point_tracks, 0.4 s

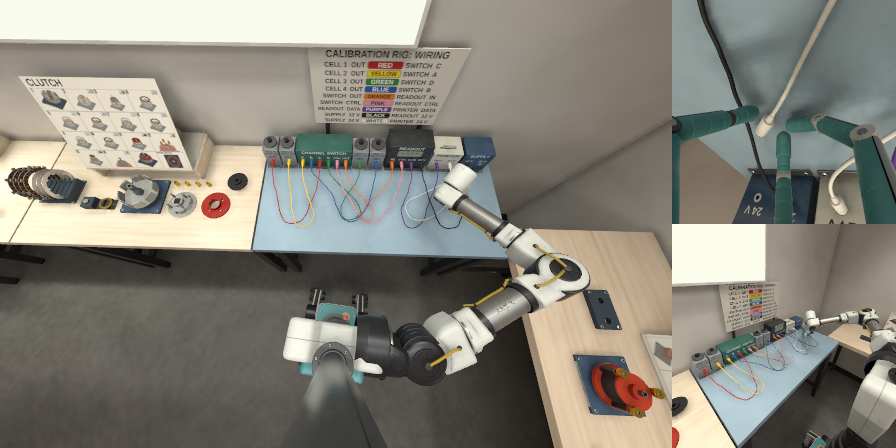R 544 -147 1010, 44 3 90, -56 -77 30, 22, tips 0 -35 199, 7 4 199, -8 4 199. Base. Camera 915, -1 -36 -93
0: (456.9, 185.8, 0.902)
1: (459.1, 193.9, 1.004)
2: (452.4, 187.1, 1.016)
3: (0.000, -0.035, 0.199)
4: (0.007, 0.004, 0.199)
5: (-0.008, 0.004, 0.199)
base: (0.000, 0.000, 0.000)

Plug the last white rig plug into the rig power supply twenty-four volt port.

0: (458.9, 185.3, 0.916)
1: (460.9, 193.3, 1.017)
2: (454.2, 186.6, 1.030)
4: (0.008, 0.004, 0.199)
